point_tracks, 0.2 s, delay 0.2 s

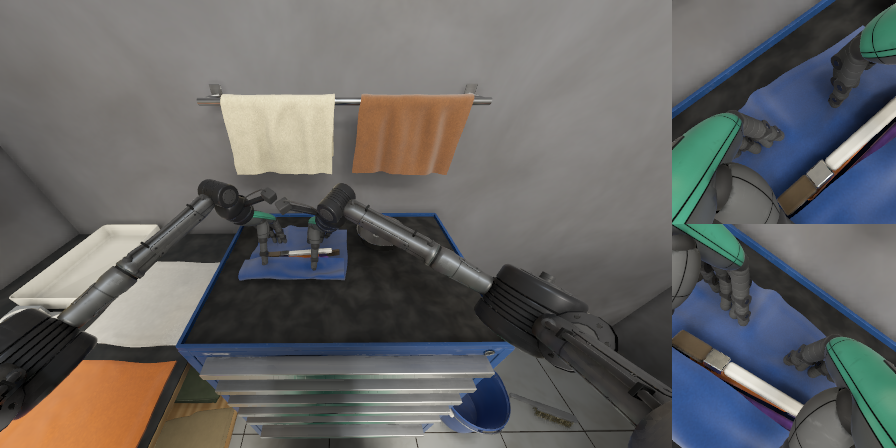R -64 75 613, -18 87 47, -15 -49 86, 96, tips 15 -12 123, 21 104 125, 4 108 125, -14 107 122, -28 103 103. L -172 70 627, 20 91 36, -18 40 -90, 96, tips 15 12 123, 21 -105 125, 4 -107 125, -12 -106 122, -28 -103 103. Base. Head 0 36. Camera 579, 0 -79 -61
0: (318.0, 211.4, 0.557)
1: (313.1, 264.3, 0.563)
2: (310.5, 238.8, 0.663)
3: (0.015, -0.012, 0.123)
4: (0.021, 0.104, 0.125)
5: (0.004, 0.108, 0.125)
6: (-0.014, 0.107, 0.122)
7: (-0.028, 0.103, 0.103)
10: (259.7, 207.9, 0.583)
11: (263.9, 259.3, 0.574)
12: (281.8, 238.5, 0.679)
13: (0.015, 0.012, 0.123)
14: (0.021, -0.105, 0.125)
15: (0.004, -0.107, 0.125)
16: (-0.012, -0.106, 0.122)
17: (-0.028, -0.103, 0.103)
base: (0.000, 0.000, 0.000)
head: (-0.001, 0.629)

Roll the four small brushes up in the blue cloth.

0: (305.6, 221.6, 0.534)
1: (303.4, 274.6, 0.555)
2: (304.8, 243.9, 0.649)
4: (0.021, 0.106, 0.124)
5: (0.004, 0.107, 0.125)
6: (-0.013, 0.107, 0.122)
7: (-0.028, 0.105, 0.102)
10: (260.1, 209.5, 0.588)
11: (264.0, 260.5, 0.577)
12: (281.9, 240.3, 0.682)
14: (0.021, -0.106, 0.125)
15: (0.003, -0.108, 0.126)
16: (-0.014, -0.106, 0.122)
17: (-0.028, -0.104, 0.103)
head: (-0.003, 0.629)
